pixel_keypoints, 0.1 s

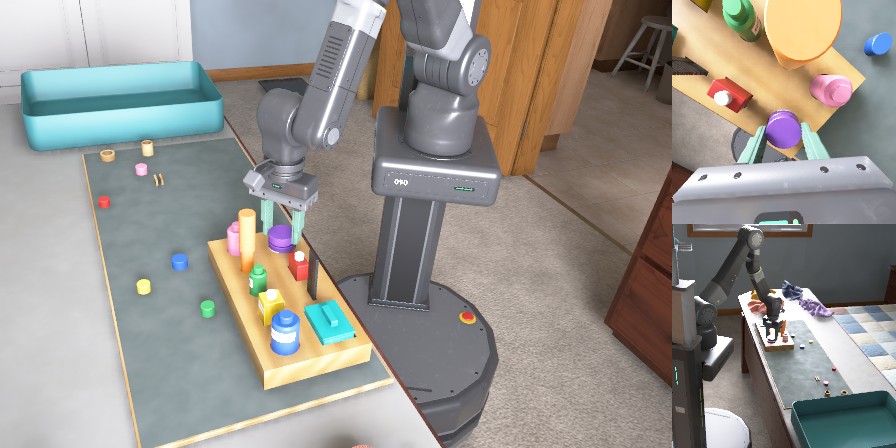R -97 14 1080, -8 83 55, -91 -29 31, 48. Base. Camera 1400, 8 -83 -55

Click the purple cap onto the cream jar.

R447430505459523507432510503 B500500500
